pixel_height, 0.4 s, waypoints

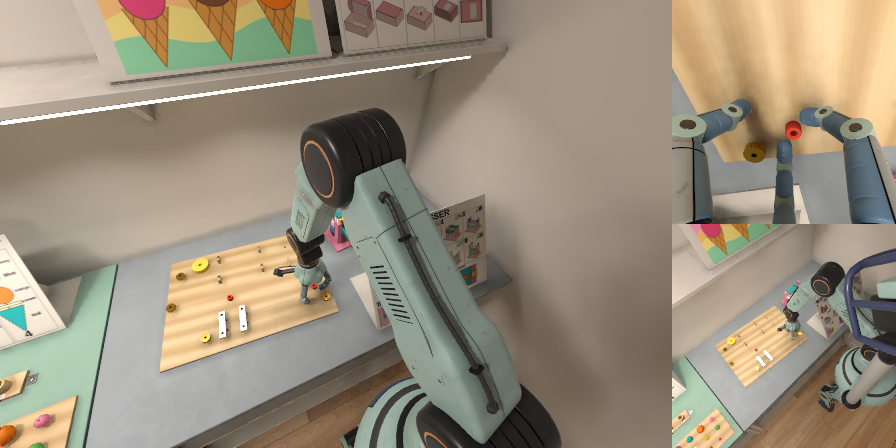R -74 728 410, 1 100 0, 32 0 95, 49, tips 0 -45 147, 23 14 147, -23 14 147. Base. Camera 754, 0 72 69, 100 0 0

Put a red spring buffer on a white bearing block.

R312287026500500500494t500500500i496497501m504497501 B500500500
